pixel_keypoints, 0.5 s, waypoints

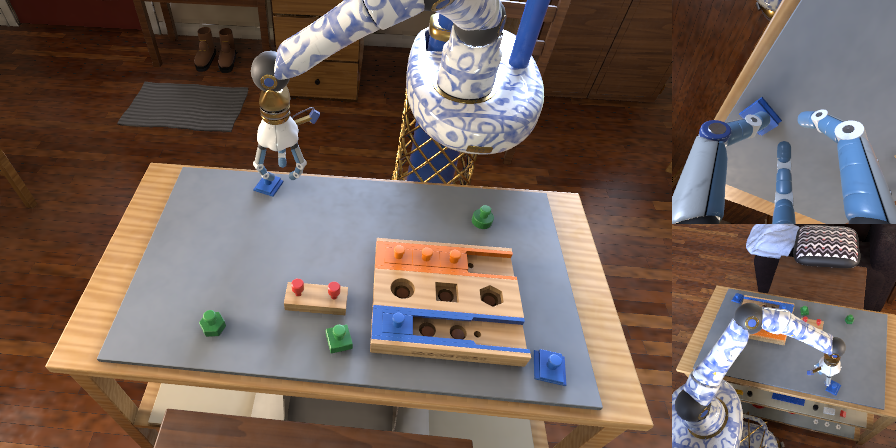R -123 -123 1102, 0 65 76, 4 76 -65, 38, tips 0 -27 147, 23 13 147, -24 14 147. Base. Camera 843, 1 -65 -76

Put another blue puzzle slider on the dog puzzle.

R425352528431401527429429524t500500500i500500499m500500500 B500500500
